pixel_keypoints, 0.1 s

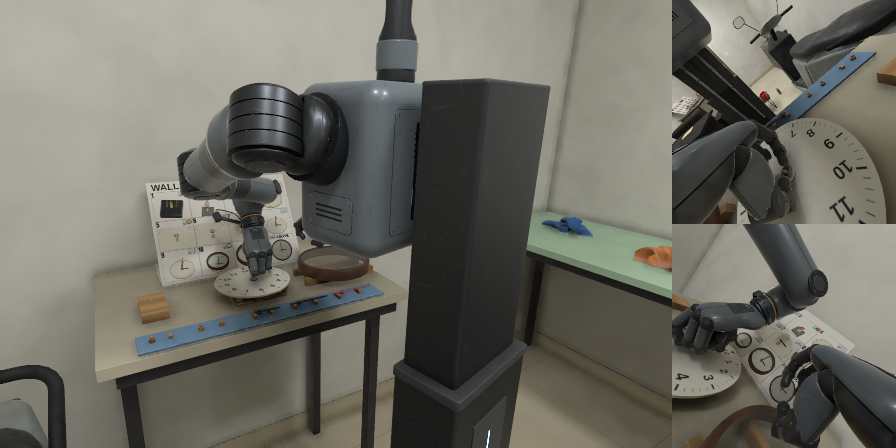R -81 51 1187, -38 81 46, -77 -54 33, 8, tips 17 29 108, 25 63 108, 6 44 75, -13 40 66. L -218 145 1100, -2 96 28, -45 -25 85, 5, tips 17 -30 108, 25 -59 109, 6 -45 64, -14 -43 56. Base. Camera 483, 1 -96 -27

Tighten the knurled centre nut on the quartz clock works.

R486474499476530498467520500t500500499i500500500m500500500r500500500 L417515498418577495418581500t502493497i500507496m500500500r500500500 B500500500
